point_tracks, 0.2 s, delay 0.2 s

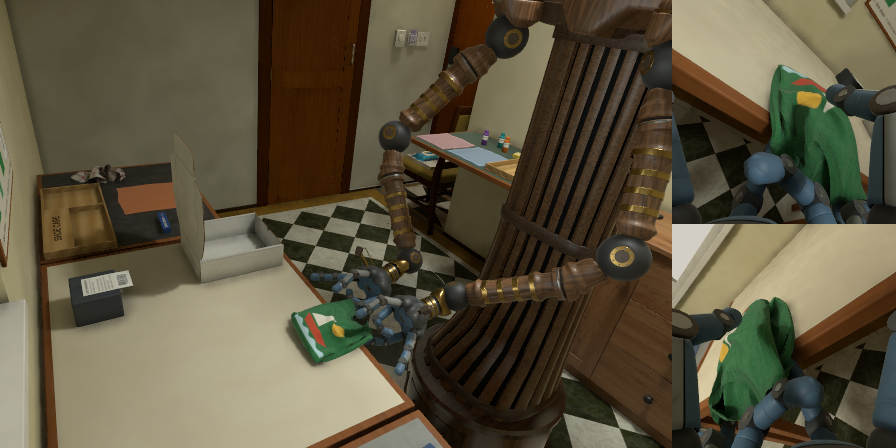R 10 237 1280, -78 43 -45, 7 78 62, 67, tips 0 -77 179, 146 0 157, 0 9 178, 26 0 113. L 79 294 1183, -91 33 -26, -16 -85 -50, 67, tips 0 77 179, 146 0 157, 0 -10 179, 26 0 113. Base. Camera 1568, 9 -88 -47
0: (369.9, 285.3, 1.334)
1: (337.5, 295.7, 1.252)
2: (339.5, 316.0, 1.307)
3: (0.000, -0.077, 0.179)
4: (0.146, 0.000, 0.157)
5: (0.000, 0.009, 0.178)
6: (0.026, 0.000, 0.113)
10: (404.4, 317.3, 1.214)
11: (362.6, 322.4, 1.162)
12: (366.9, 346.3, 1.205)
13: (0.000, 0.077, 0.179)
14: (0.146, 0.000, 0.157)
15: (0.000, -0.010, 0.179)
16: (0.026, 0.000, 0.113)
base: (0.000, 0.000, 0.000)

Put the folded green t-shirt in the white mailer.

0: (369.5, 283.3, 1.328)
1: (337.5, 296.7, 1.248)
2: (340.5, 315.8, 1.305)
3: (0.000, -0.078, 0.179)
4: (0.145, 0.000, 0.158)
6: (0.025, 0.000, 0.113)
10: (404.3, 315.4, 1.208)
11: (361.1, 321.7, 1.162)
12: (367.2, 345.2, 1.205)
14: (0.145, 0.000, 0.157)
15: (0.000, -0.009, 0.178)
16: (0.025, 0.000, 0.113)
